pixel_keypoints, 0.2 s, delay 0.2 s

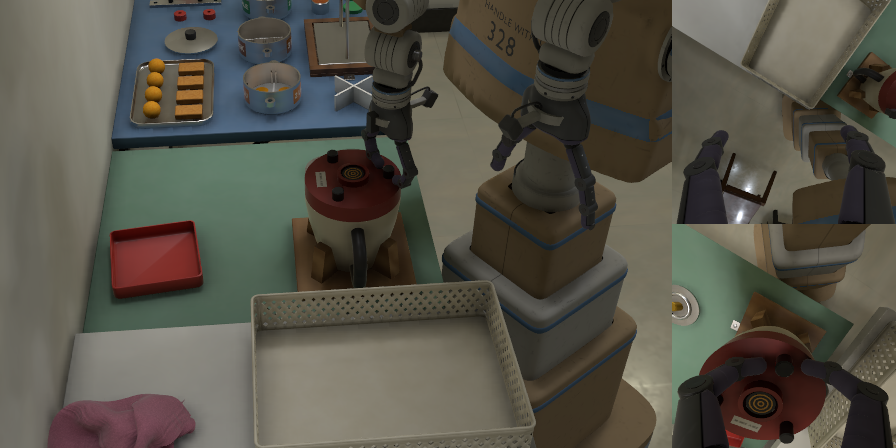R 85 -78 1515, 0 76 65, 51 56 -65, 35, tips 0 -26 130, 0 26 131. L 257 -44 1161, 0 76 65, -63 -51 59, 126, tips 0 75 146, 0 -74 147. Base. Camera 1103, 0 -76 -65

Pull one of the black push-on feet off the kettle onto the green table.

R553337501543417499559439502t500505501i500496500 L718326500 B500500500
